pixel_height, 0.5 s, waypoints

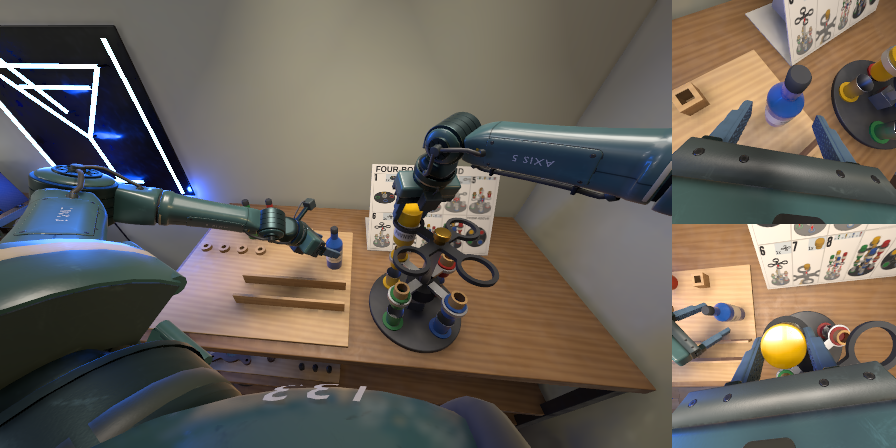R 171 315 413, -2 94 35, 100 0 7, 51. L -28 481 471, 57 73 39, 59 -3 -81, 82. Base. Head 30 40. Camera 596, 0 64 77, 100 0 0

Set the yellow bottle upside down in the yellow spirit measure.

R408213277500500500517 L334247081500499500462 B500501500 E500500
